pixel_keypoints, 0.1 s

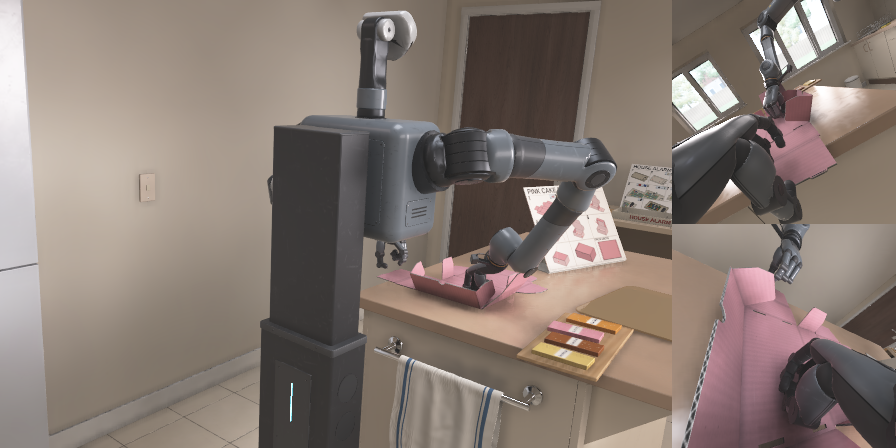R 391 216 1712, -7 97 22, -25 -23 94, 0, tips 14 47 102, 24 44 104, 6 43 69, -13 41 62. L 183 136 1899, 15 98 -14, -75 20 63, 30, tips 17 -14 108, 27 -78 109, 6 -44 75, -13 -40 67. Base. Camera 557, 5 -98 -22

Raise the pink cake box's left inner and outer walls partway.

R642561501640625497634620502t505501502i500500501m500500501r500500500 L550515506552572502562568505t500500500i500500500m500500500r500500500 B500500500
